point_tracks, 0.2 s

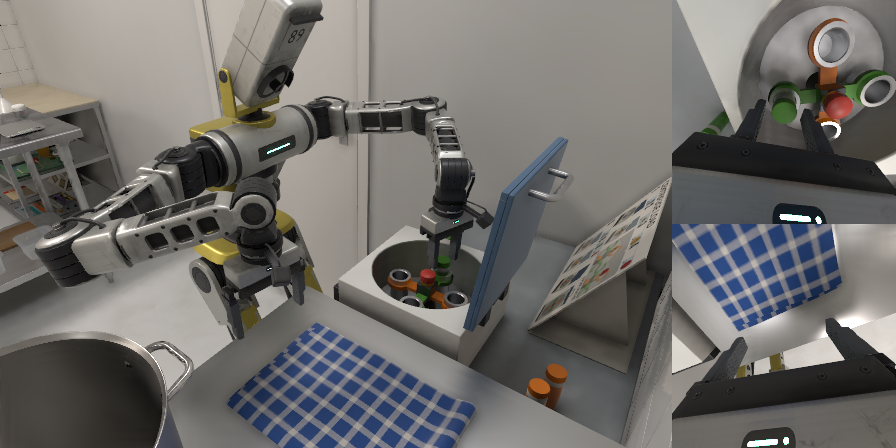R -111 149 732, 3 86 51, -75 35 -56, 110. L 241 77 981, 4 86 51, -86 29 -43, 50. Base. Camera 714, -3 -86 -51
0: (260.7, 252.9, 0.672)
1: (299.6, 294.9, 0.769)
2: (234.5, 330.8, 0.696)
10: (447.4, 210.6, 0.919)
11: (430.5, 262.2, 0.966)
12: (453.8, 252.2, 0.996)
base: (0.000, 0.000, 0.000)

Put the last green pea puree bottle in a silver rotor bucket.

0: (260.7, 252.8, 0.672)
1: (299.6, 294.8, 0.769)
2: (234.5, 330.7, 0.696)
10: (448.8, 194.9, 0.918)
11: (431.9, 247.4, 0.965)
12: (455.0, 237.7, 0.995)
